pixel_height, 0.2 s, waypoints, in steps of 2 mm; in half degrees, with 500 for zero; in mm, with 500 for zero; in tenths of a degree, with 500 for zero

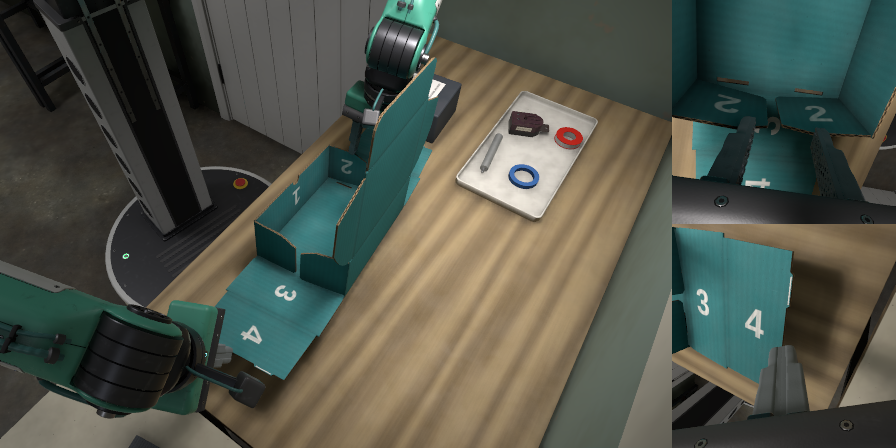R -150 601 238, 15 91 38, -17 40 -90, 0. L 53 639 627, -15 99 -5, -87 -11 48, 47. Base. Camera 1502, -1 81 59, 100 1 0

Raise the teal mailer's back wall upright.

R217380439506518502501 L366154428502500501499 B500500500
